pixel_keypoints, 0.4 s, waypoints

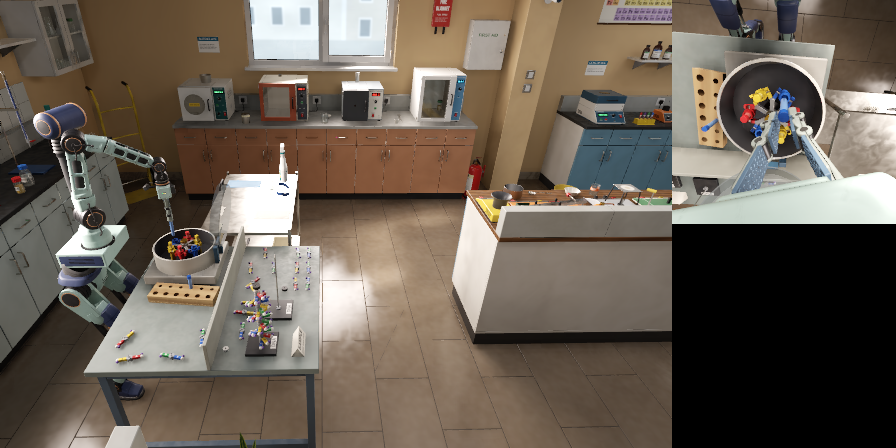R -851 -39 2134, -1 87 50, -36 -47 81, 18. Base. Camera 1351, 1 -86 -51

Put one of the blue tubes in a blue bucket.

R332467510336499513336496507 B500500500
